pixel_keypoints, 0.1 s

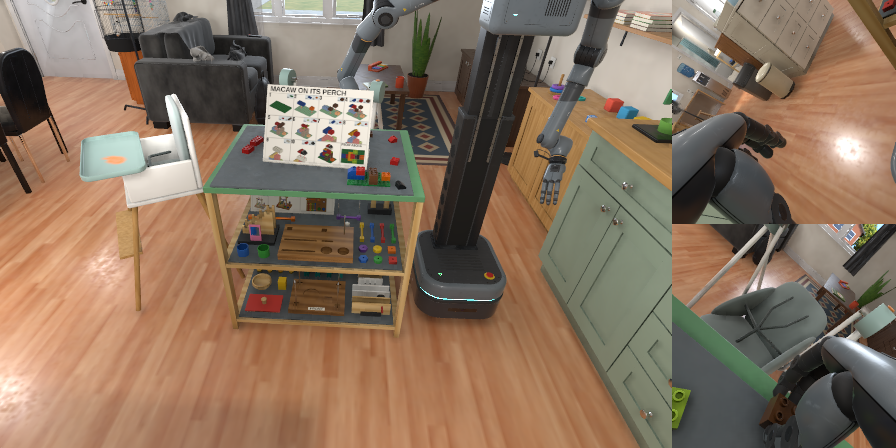R 35 -473 1815, -2 81 58, -2 -58 81, 26, tips 16 24 123, 25 67 124, 6 66 125, -13 42 57. L 892 -117 1616, 12 91 41, 55 -40 73, 96, tips 17 13 122, 29 -106 123, 6 -107 125, -18 -107 121. Base. Camera 1520, 2 -81 -59

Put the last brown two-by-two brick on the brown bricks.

R508300482508341486507337480t503530490i499485496m500485494r500499500 L712416500i500500500m500500500 B500500500
